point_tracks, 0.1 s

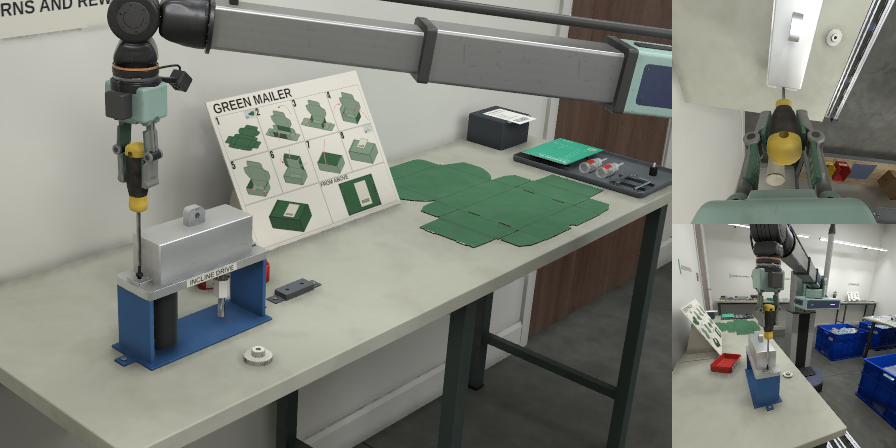R -282 -72 1489, -5 93 37, 86 23 -46, 31. Camera 1581, 5 -93 -38
0: (135.2, 90.4, 1.445)
1: (123.6, 168.9, 1.501)
2: (150.9, 176.3, 1.477)

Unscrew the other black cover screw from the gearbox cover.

0: (134.4, 92.3, 1.446)
1: (119.5, 174.2, 1.488)
2: (153.3, 174.0, 1.495)
